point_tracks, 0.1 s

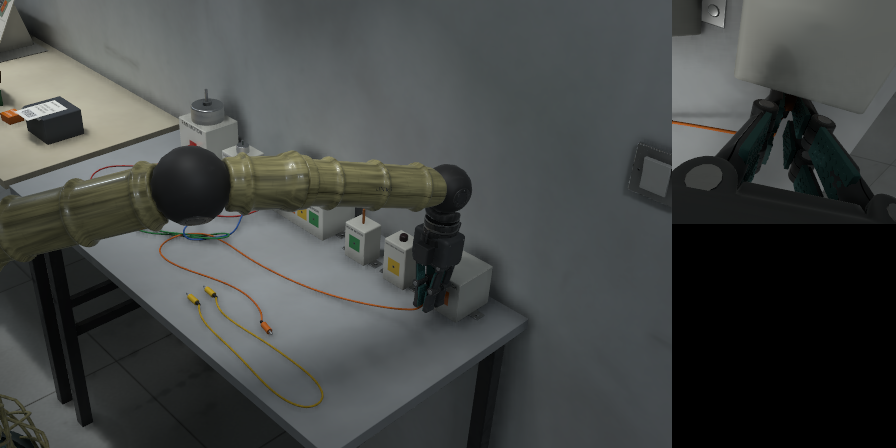R 177 140 1578, -8 88 47, 68 40 -62, 11. Base. Camera 1005, 2 -85 -53
0: (437.4, 241.9, 1.521)
1: (422.4, 293.0, 1.588)
2: (434.6, 300.3, 1.569)
base: (0.000, 0.000, 0.000)

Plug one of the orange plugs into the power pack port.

0: (440.7, 240.2, 1.527)
1: (428.4, 292.3, 1.591)
2: (436.3, 297.0, 1.579)
